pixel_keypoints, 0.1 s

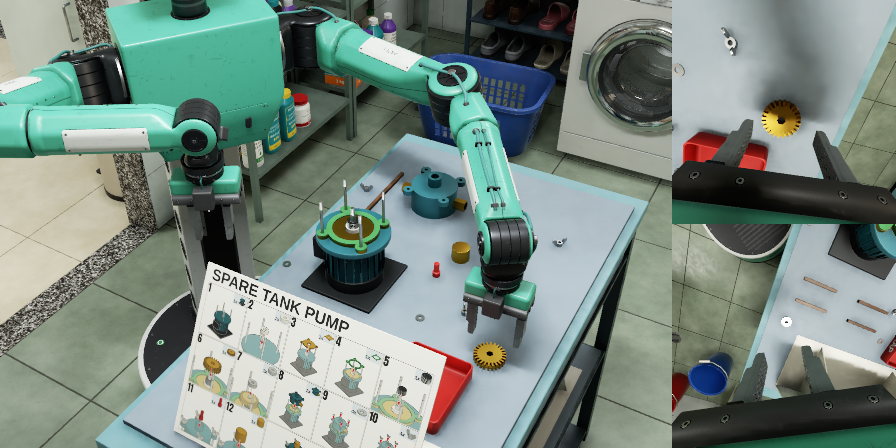R -209 13 1403, 4 79 61, 100 -2 -3, 42. L 279 191 1437, 4 78 63, 89 26 -38, 72. Base. Camera 1123, -4 -79 -61

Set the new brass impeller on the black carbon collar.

R369424500 L661589504682676503632652503 B500500500
